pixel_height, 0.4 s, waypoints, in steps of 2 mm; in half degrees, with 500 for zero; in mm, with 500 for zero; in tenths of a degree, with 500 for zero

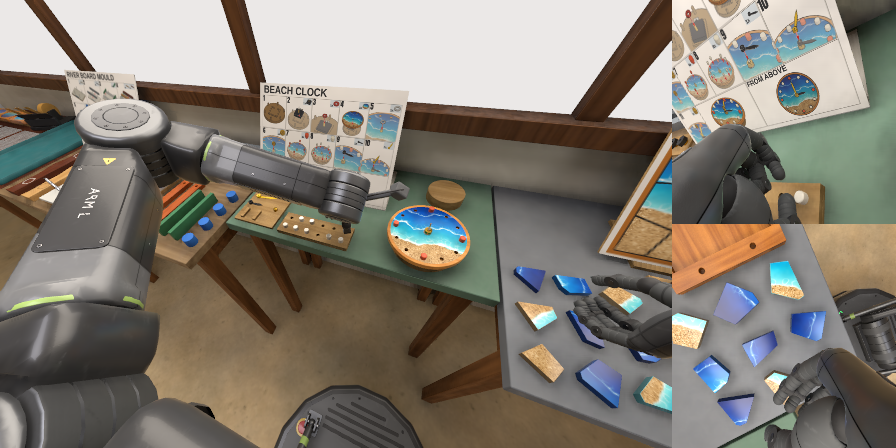R 383 355 147, -6 61 79, 4 79 -61, 20, tips 15 30 125, 21 65 125, 4 65 125, -13 65 121, -27 67 109. L -7 429 377, -1 100 4, 17 4 -98, 6, tips 18 -32 106, 18 -63 108, 6 -43 74, -10 -40 66, -21 -39 59. Base. Camera 1255, -5 75 66, 100 7 0

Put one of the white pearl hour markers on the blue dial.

R601292450500500500501t500500500i500500500m500500500r500500500l500500500 L343230396500500500499t500500500i500501500m500500500r500500500l500500500 B500500500
